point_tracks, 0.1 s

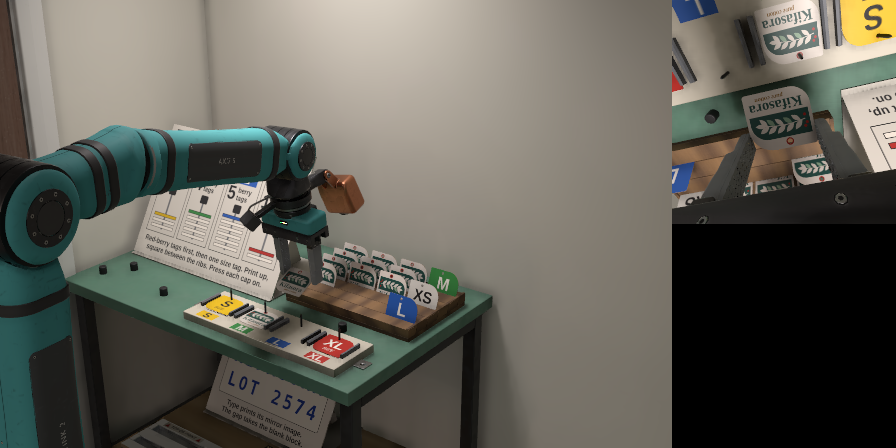R -61 82 1718, 10 89 45, -77 -21 60, 60. Camera 786, -2 -93 -37
0: (291.3, 208.7, 1.664)
1: (317.6, 276.3, 1.694)
2: (282.7, 265.1, 1.742)

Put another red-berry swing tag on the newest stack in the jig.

0: (281.7, 216.2, 1.676)
1: (295.0, 289.3, 1.683)
2: (261.6, 278.2, 1.729)
